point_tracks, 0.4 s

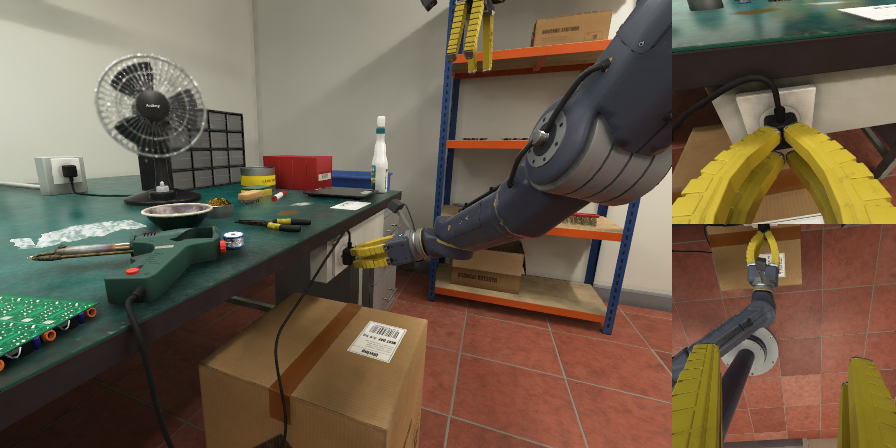R 266 -311 663, -1 97 23, 58 -18 80, 110. L 48 77 808, -80 21 56, 51 -24 83, 2. Camera 916, 1 -97 -23
0: (475.7, -2.6, 0.636)
1: (460.2, 59.1, 0.611)
2: (477.4, 71.6, 0.715)
10: (400.5, 246.4, 0.741)
11: (357.2, 253.7, 0.817)
12: (353.0, 256.6, 0.799)

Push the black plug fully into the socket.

0: (475.3, -2.3, 0.636)
1: (459.9, 59.3, 0.612)
2: (477.1, 71.8, 0.715)
10: (389.8, 244.6, 0.752)
11: (347.8, 252.2, 0.827)
12: (343.8, 254.7, 0.811)
